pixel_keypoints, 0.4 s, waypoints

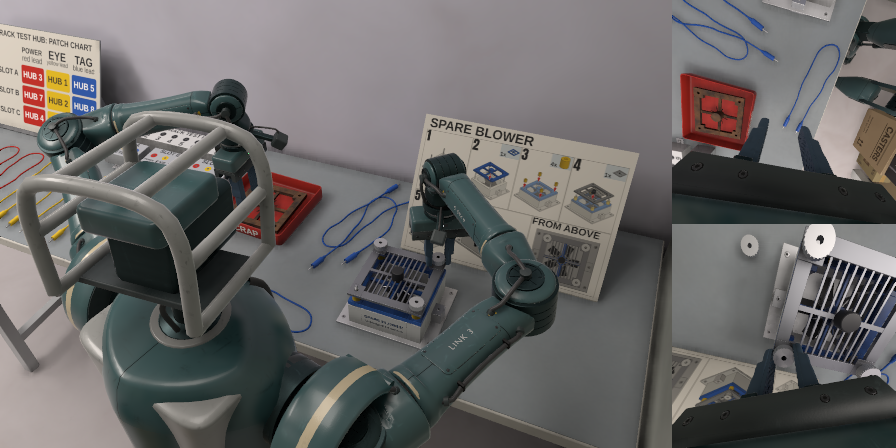R 200 67 1205, 6 74 67, -100 8 1, 25. L -172 -60 1212, 8 74 66, -44 62 -65, 42. Base. Camera 968, -7 -75 -66

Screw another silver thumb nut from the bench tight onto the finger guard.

R603480500609556492592542508 L401378500404468500421440500 B500500500
